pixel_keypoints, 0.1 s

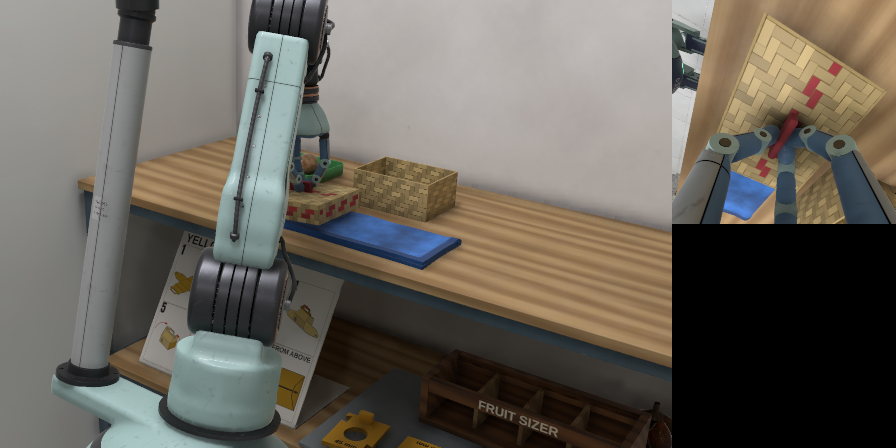R -58 -74 1575, 1 97 26, 59 -22 78, 3, tips 0 -13 146, 7 5 144, -4 5 145. Base. Camera 536, 4 -94 -34

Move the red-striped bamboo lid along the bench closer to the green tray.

R466346501465444502470441500t500516492i487492491m515489488 B500500500
